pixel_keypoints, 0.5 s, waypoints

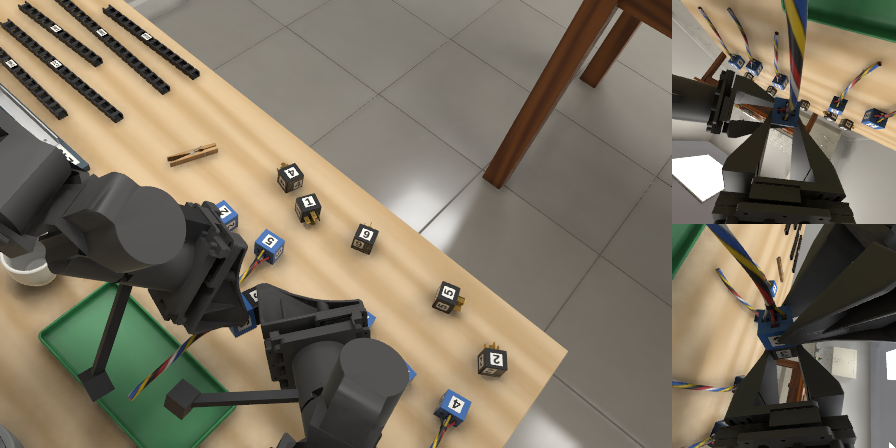R -75 83 644, -20 -62 75, -6 -76 -65, 27. L -108 88 623, 67 21 71, -54 -52 66, 29. Camera 699, 15 -54 -83

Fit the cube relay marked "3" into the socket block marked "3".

R450746505432626498427591509 L289601502387607496403642507
